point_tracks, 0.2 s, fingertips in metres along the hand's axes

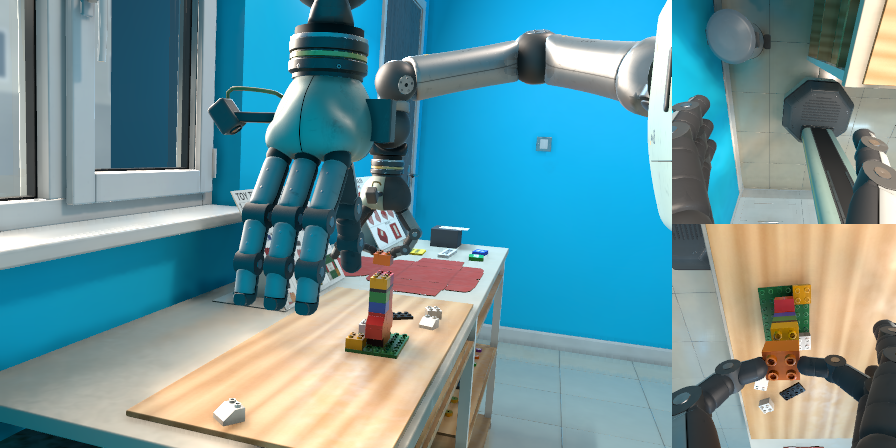R 85 58 1120, -4 99 12, -96 -8 28, 24, tips 0 -23 130, 23 85 142, 0 19 130, -23 85 142. L -13 35 479, -5 99 12, 36 -9 93, 126, tips 0 76 145, 23 -74 147, 0 -74 147, -23 -74 147. Base. Camera 373, 5 -99 -12
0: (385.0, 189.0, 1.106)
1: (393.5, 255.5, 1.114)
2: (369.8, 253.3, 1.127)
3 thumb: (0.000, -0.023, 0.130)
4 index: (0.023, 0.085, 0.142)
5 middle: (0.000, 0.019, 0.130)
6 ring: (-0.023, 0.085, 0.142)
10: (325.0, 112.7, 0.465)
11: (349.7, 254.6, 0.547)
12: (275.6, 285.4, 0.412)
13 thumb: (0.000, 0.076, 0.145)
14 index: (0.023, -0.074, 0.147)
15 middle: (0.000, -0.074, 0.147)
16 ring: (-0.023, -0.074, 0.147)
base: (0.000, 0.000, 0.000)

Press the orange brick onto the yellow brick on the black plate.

0: (378.8, 194.4, 1.105)
1: (387.0, 260.1, 1.116)
2: (371.2, 259.4, 1.124)
3 thumb: (0.000, -0.003, 0.115)
4 index: (0.023, 0.081, 0.144)
5 middle: (0.000, -0.010, 0.110)
6 ring: (-0.023, 0.083, 0.143)
10: (323.9, 113.2, 0.465)
11: (348.8, 254.9, 0.547)
12: (274.4, 286.1, 0.412)
